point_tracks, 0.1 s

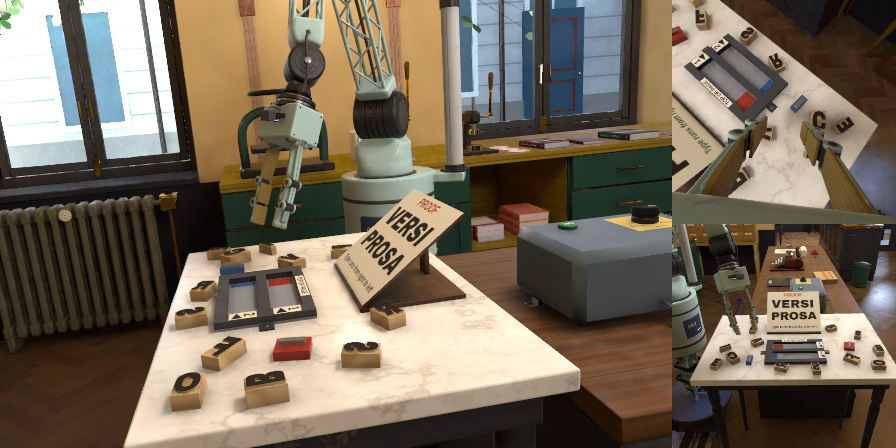R -144 -20 1207, -22 97 -7, -69 -10 72, 67. Base. Camera 356, -8 -97 -23
0: (281.3, 160.9, 1.215)
1: (281.5, 215.8, 1.176)
2: (257.4, 212.1, 1.238)
base: (0.000, 0.000, 0.000)

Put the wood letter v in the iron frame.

0: (294.2, 163.9, 1.204)
1: (291.8, 218.5, 1.159)
2: (266.6, 214.4, 1.221)
